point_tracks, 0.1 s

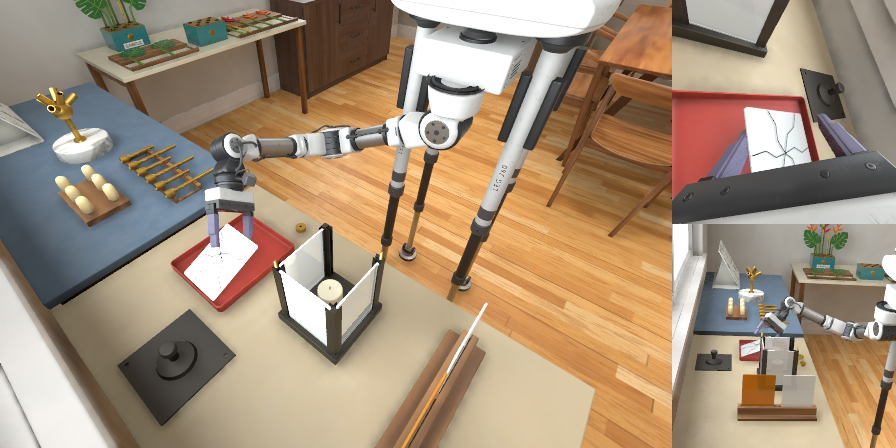R -243 42 769, 7 100 -7, -49 -3 -87, 90. Base. Camera 662, -1 -70 -71
0: (229.3, 190.3, 0.777)
1: (248.3, 240.4, 0.816)
2: (212.3, 241.2, 0.721)
base: (0.000, 0.000, 0.000)

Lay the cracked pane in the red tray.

0: (232.0, 194.2, 0.790)
1: (250.7, 243.3, 0.829)
2: (215.7, 244.5, 0.734)
